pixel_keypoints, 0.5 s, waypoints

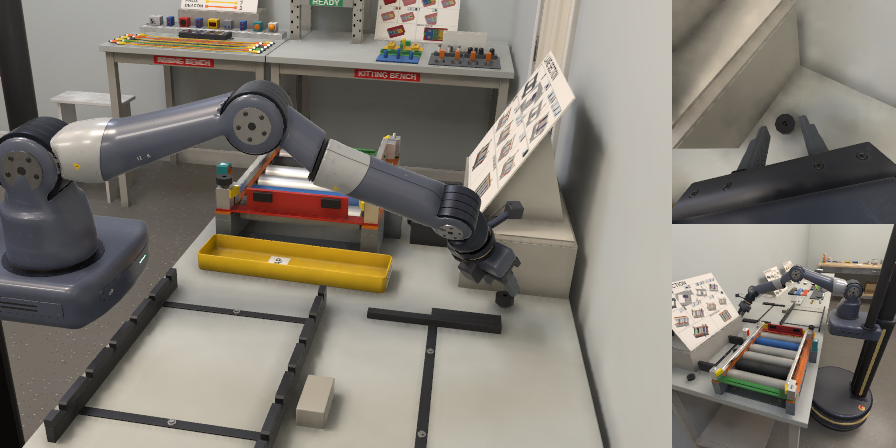R 293 104 1264, 48 54 69, 63 34 -70, 44. Base. Camera 666, 3 -91 -42

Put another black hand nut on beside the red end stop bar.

R643557519 B500500500
